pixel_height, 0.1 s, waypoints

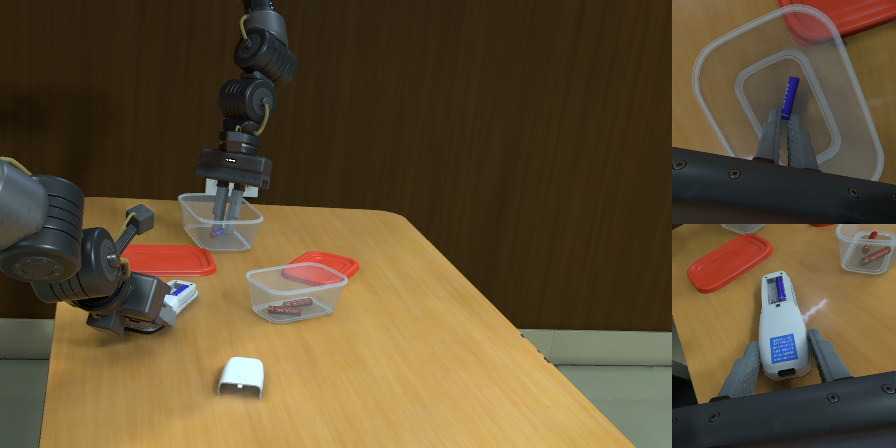R -186 456 1095, 22 55 81, 97 0 -26, 53. L -132 455 1484, -8 95 -29, -97 0 26, 10. Camera 474, 3 28 96, 99 -11 0

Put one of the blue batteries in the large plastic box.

R144311017500500500490 L223226018500500500510
